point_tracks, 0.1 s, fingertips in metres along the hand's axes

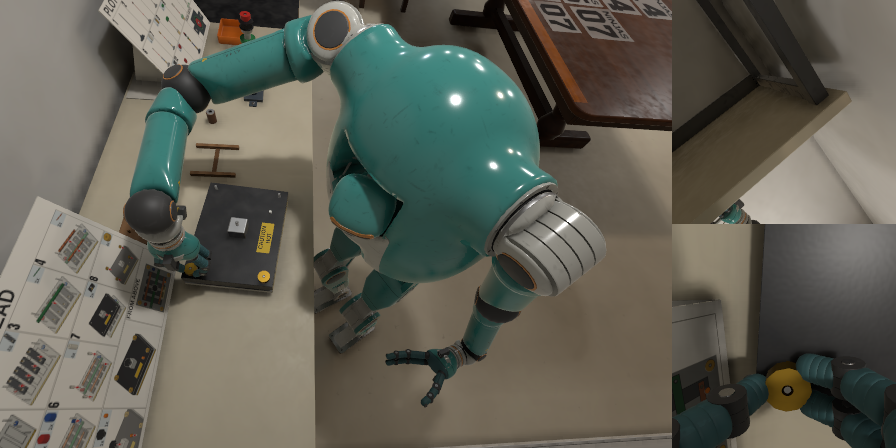R -320 95 737, -12 49 86, 99 0 14, 14, tips 0 -16 144, 12 15 145, -12 16 146. L 186 402 879, -90 20 -40, 44 36 -82, 126, tips 0 75 145, 12 -74 147, -12 -74 147. Base. Camera 1544, 12 -49 -86
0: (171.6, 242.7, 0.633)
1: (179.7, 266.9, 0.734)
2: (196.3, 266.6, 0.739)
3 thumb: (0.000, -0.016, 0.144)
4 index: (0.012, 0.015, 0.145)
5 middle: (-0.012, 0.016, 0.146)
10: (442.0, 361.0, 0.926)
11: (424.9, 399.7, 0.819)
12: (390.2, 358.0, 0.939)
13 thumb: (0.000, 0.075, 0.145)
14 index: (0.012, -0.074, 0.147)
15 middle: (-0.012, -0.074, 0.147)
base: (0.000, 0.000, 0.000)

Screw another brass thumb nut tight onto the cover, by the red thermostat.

0: (172.4, 241.9, 0.634)
1: (184.6, 264.1, 0.739)
2: (192.8, 267.9, 0.737)
3 thumb: (0.000, 0.008, 0.132)
4 index: (0.012, -0.003, 0.138)
5 middle: (-0.012, -0.003, 0.137)
10: (442.0, 360.9, 0.927)
11: (424.9, 399.6, 0.819)
12: (390.2, 357.9, 0.939)
